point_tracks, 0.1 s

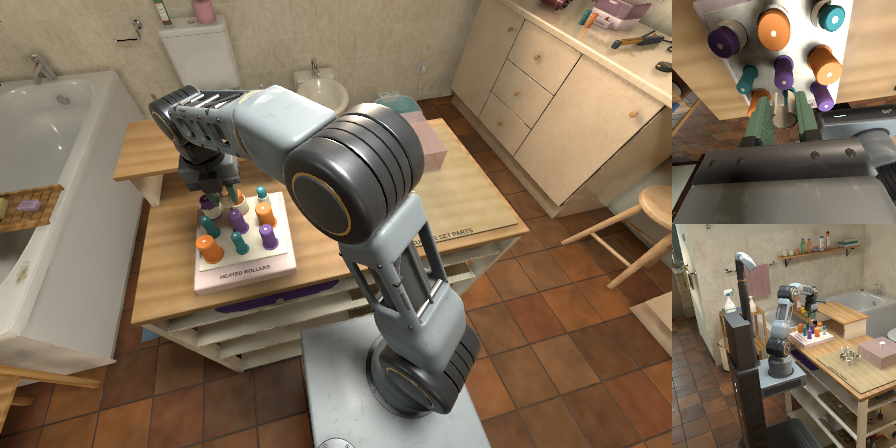R -237 -62 591, 1 57 82, 97 -20 13, 28. Base. Camera 620, 0 -57 -82
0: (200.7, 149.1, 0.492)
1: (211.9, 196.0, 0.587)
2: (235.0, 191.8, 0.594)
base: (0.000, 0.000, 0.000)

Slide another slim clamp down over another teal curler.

0: (174.4, 156.1, 0.491)
1: (196.3, 200.8, 0.588)
2: (206.3, 198.9, 0.591)
